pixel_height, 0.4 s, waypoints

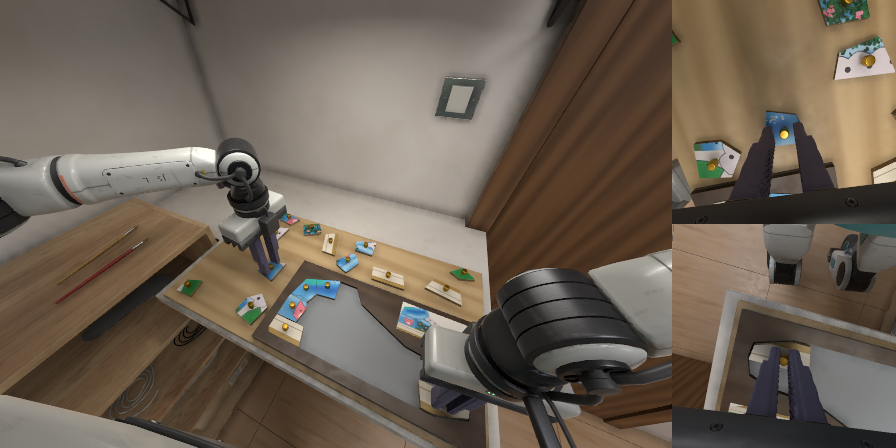R 163 421 75, 0 100 0, -96 0 29, 11. L -157 424 334, 0 100 0, 48 0 88, 24. Base. Camera 466, 0 67 75, 100 0 0

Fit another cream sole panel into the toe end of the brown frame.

R444402041500500500513 L269264036500501500476 B500500500
